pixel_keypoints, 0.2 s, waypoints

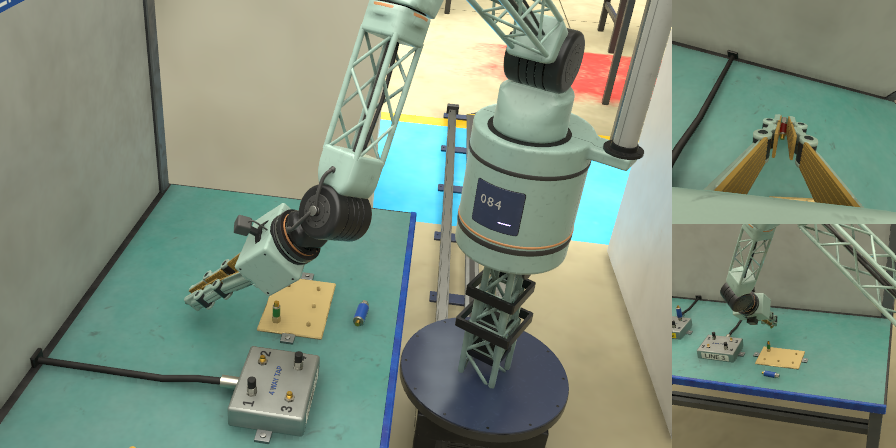R -242 127 1341, -71 42 56, 20 -64 74, 12. Base. Camera 1771, 5 -85 -53

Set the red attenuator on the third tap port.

R415570486369613492371599484 B500500500
